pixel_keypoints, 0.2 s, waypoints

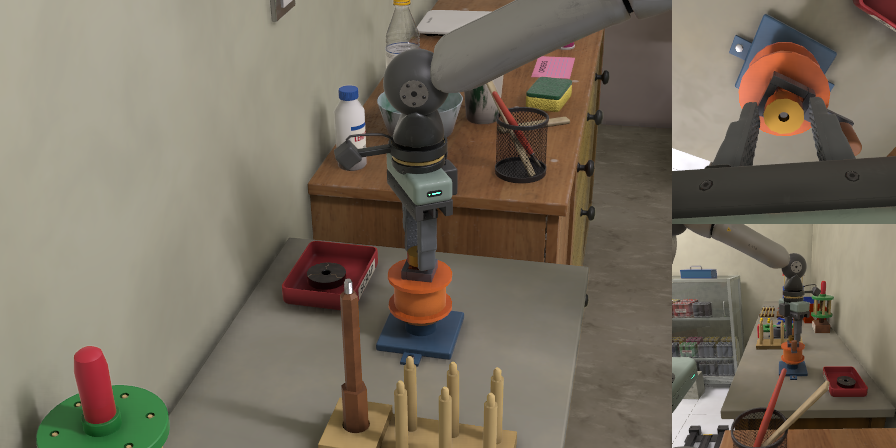R 105 33 1260, 5 88 47, -26 -44 86, 40. Camera 1518, -5 -88 -47

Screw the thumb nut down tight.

R581408499603546508562529491
